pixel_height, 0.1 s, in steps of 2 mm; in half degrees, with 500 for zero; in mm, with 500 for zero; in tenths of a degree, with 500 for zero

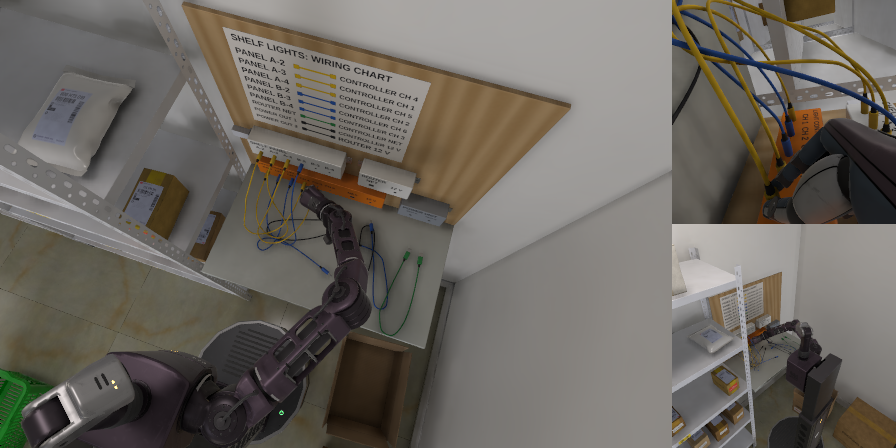R -65 1027 449, 6 77 64, -92 -21 33, 2, tips 10 26 105, 14 45 106, 5 37 56, -8 35 50, -18 34 45. Base. Camera 1977, 1 94 33, 100 -1 0

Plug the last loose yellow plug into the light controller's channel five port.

R312194475500498500498t503513497i501494498m500500501r500500500l500500501 B500500500
